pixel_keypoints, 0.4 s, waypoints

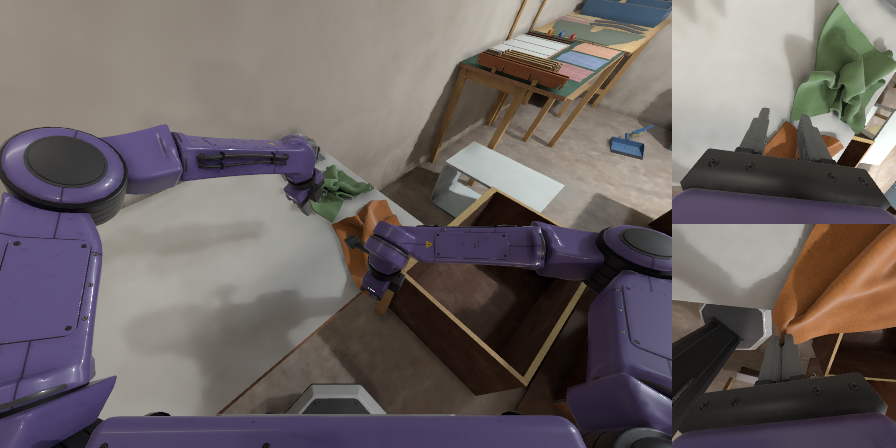R 98 167 612, 0 62 78, 55 -66 52, 5. L -72 -56 714, 7 41 91, 61 -74 29, 41. Base. Head 0 52. Camera 1426, 0 -62 -78

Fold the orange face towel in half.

R546565500535608497542592503 L473433505487459503471480504 B500500500 E500500
